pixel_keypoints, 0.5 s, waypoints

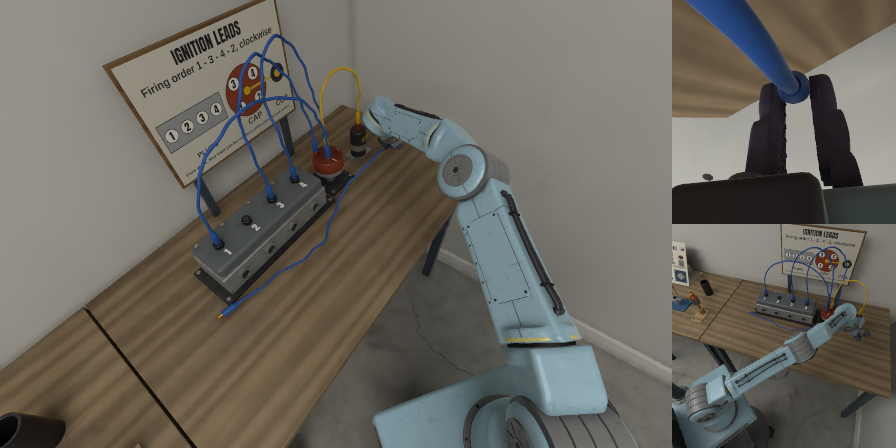R 197 -249 962, 40 14 90, -52 -77 36, 14. Base. Camera 711, -6 -61 -79

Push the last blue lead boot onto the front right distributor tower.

R548337424548378443548369437 B500500500
